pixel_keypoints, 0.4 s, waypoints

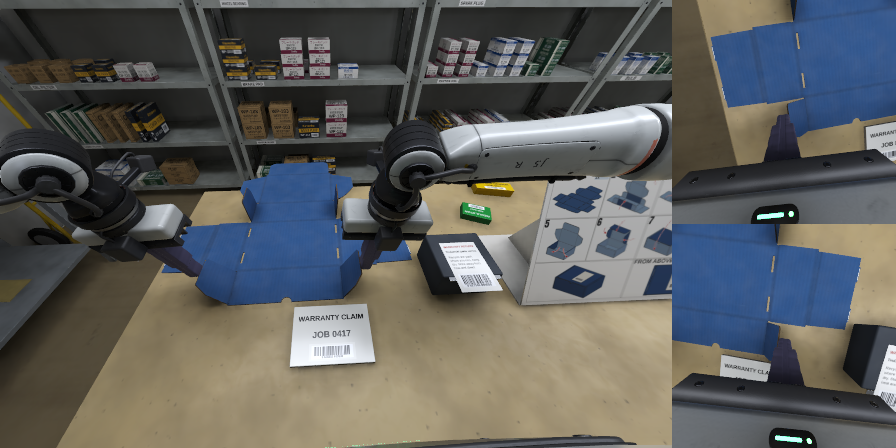R 61 77 459, -10 59 80, 99 2 11, 0. L -285 90 446, 8 59 81, 100 -9 -3, 0. Base. Camera 451, 0 -70 -71

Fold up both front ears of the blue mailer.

R518508510495557497506558505 L341519519393563508381566515 B500500500
